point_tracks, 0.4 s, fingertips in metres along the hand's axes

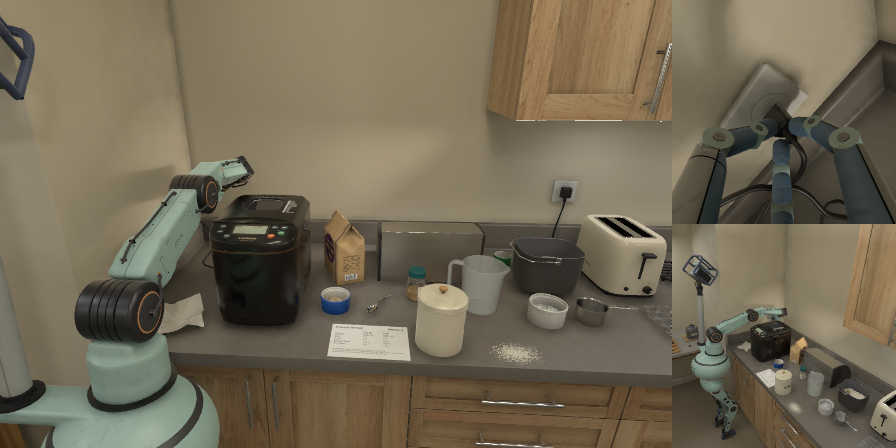R -528 -66 1503, -80 48 36, 59 71 38, 15, tips 0 -16 146, 15 6 147, -13 4 146. Base. Camera 699, -1 -93 -37
0: (212.7, 188.2, 1.460)
1: (186.2, 201.5, 1.496)
2: (193.1, 208.4, 1.509)
3 thumb: (0.000, -0.016, 0.146)
4 index: (0.015, 0.006, 0.147)
5 middle: (-0.013, 0.004, 0.146)
base: (0.000, 0.000, 0.000)

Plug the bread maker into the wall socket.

0: (213.2, 188.7, 1.460)
1: (186.6, 201.7, 1.496)
2: (192.9, 208.1, 1.509)
4 index: (0.011, 0.005, 0.145)
5 middle: (-0.013, 0.007, 0.147)
